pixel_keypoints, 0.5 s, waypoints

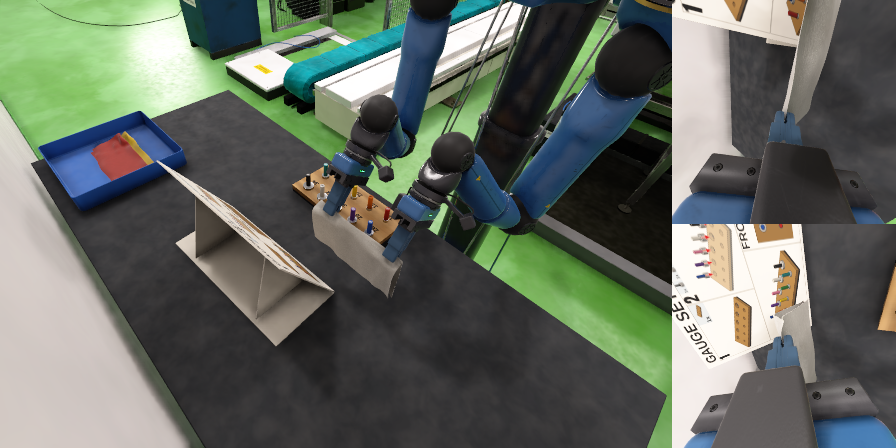R -9 -34 793, -43 84 33, 56 -4 83, 2. L 113 59 715, -43 84 34, 56 -5 83, 2. Base. Camera 786, 3 -66 -75

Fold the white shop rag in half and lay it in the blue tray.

R519403500493476504497475497 L585466500556542497553542504 B513367496
